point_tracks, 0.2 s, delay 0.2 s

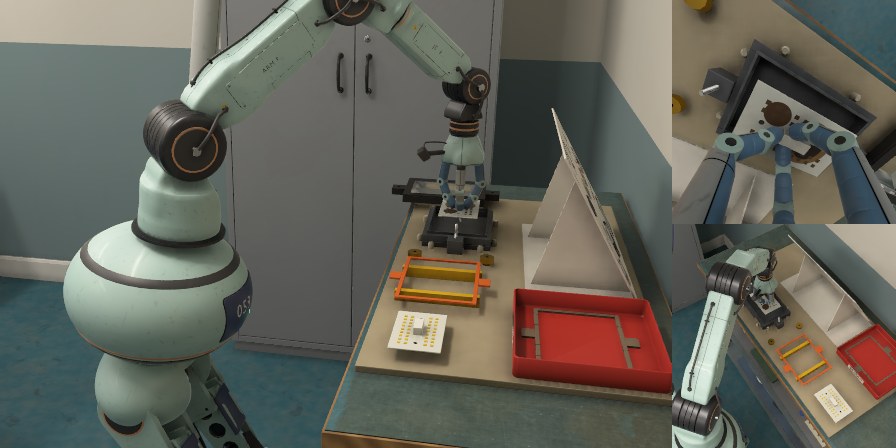R 262 -44 1714, 0 94 34, 20 -33 92, 9, tips 0 -10 145, 14 7 146, -12 6 146. Base. Camera 617, 1 -94 -33
0: (462.1, 146.8, 1.673)
1: (458.8, 204.2, 1.700)
2: (459.6, 199.9, 1.727)
3: (0.000, -0.010, 0.145)
4: (0.014, 0.007, 0.146)
5: (-0.012, 0.006, 0.146)
base: (0.000, 0.000, 0.000)

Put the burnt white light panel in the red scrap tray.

0: (465.9, 145.4, 1.592)
1: (462.4, 205.0, 1.623)
2: (462.9, 201.9, 1.642)
3: (0.000, 0.000, 0.140)
4: (-0.001, 0.001, 0.138)
5: (0.004, -0.002, 0.137)
